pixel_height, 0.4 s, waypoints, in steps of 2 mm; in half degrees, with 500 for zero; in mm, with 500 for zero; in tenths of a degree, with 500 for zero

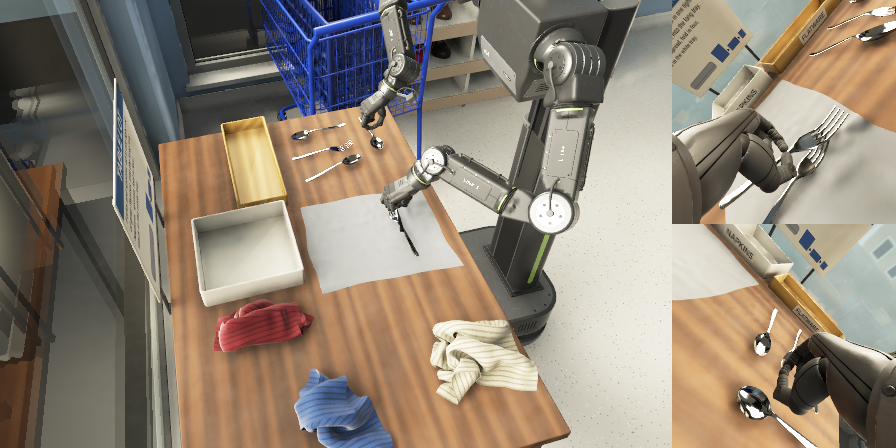R 75 1030 1325, 0 100 0, -95 0 -31, 0, tips 14 33 90, 16 42 91, 6 37 54, -8 36 48, -19 35 43. L 122 1058 1021, 0 100 1, 100 0 2, 0, tips 15 -31 90, 16 -44 92, 6 -38 54, -8 -35 49, -18 -34 44. Base. Camera 1906, -2 74 68, 100 3 0

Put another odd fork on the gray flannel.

R371128438500500500501t501504498i501496498m500500500r500500500l501499501 L399215423499470500500t501495497i500503499m500500500r500501501l500500500 B500500500
